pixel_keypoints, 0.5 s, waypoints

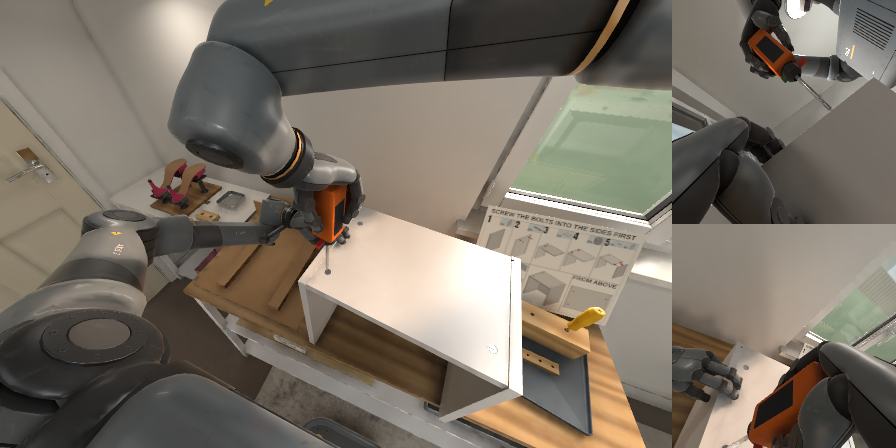R -15 -17 391, 5 69 72, 73 -52 45, 35, tips 6 19 122, 25 68 125, 6 73 126, -14 61 121. L -1 49 594, 77 63 1, -38 46 80, 66, tips 17 -6 124, 27 -88 125, 6 -88 124, -13 -40 67. Base. Head 22 45. Camera 1532, 0 -71 -71

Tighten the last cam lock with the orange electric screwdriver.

R486386526484494528501476511t507532491i498479492m500485495r500500500 L464490520494543508505527531t504472497i497535494m500532491r500500500 E500500
